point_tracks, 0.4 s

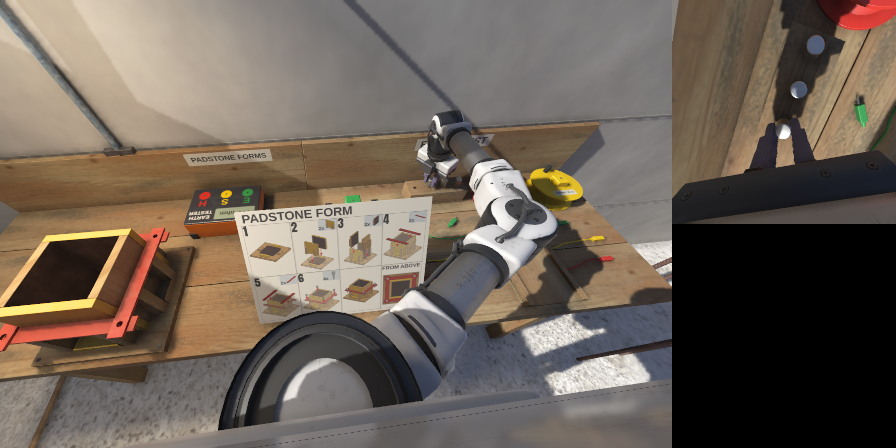R 319 -145 816, 15 50 86, 64 61 -46, 19. Base. Camera 647, 0 -60 -80
0: (437.3, 153.8, 0.714)
1: (425.0, 177.1, 0.825)
2: (434.4, 183.2, 0.807)
base: (0.000, 0.000, 0.000)

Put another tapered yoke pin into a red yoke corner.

0: (442.2, 130.4, 0.644)
1: (430.1, 160.7, 0.752)
2: (435.6, 163.8, 0.743)
